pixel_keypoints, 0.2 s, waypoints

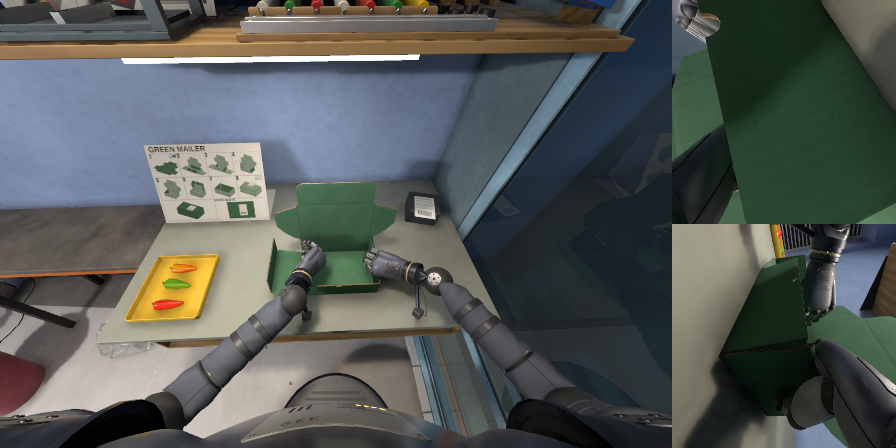R 125 131 754, -18 -7 98, -97 -17 -19, 3, tips 11 37 122, 17 54 124, 4 57 125, -12 61 121, -28 67 109. L -98 93 752, -44 -34 83, -87 38 -30, 0, tips 13 -41 123, 20 -53 125, 4 -53 126, -12 -47 122, -27 -49 109. Base. Head 0 50. Camera 704, 0 -64 -76

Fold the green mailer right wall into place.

R549574519537560515534559518t507523490i503486494m500493496r500496499l502497500 L483567506467542506473538506t506468482i499520490m501511495l500500500 B500500500
